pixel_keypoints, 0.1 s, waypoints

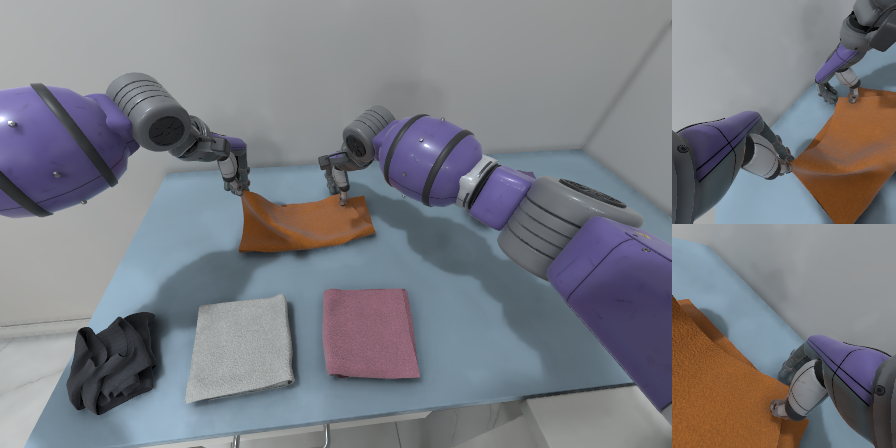R 6 -69 665, 2 72 69, -38 -64 67, 34, tips 15 22 124, 21 71 126, 4 71 125, -13 72 122. L -186 -69 551, 0 70 72, -22 70 -68, 0, tips 14 -44 124, 22 -52 126, 4 -43 123, -13 -47 122. Base. Head -6 46. Camera 1270, 0 -70 -72

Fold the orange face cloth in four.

R501387504507467500497446507t500500500i500500500m500500500r500500500 L386360500t505468483i496523489m501504498r500500500 B499500500 E500500
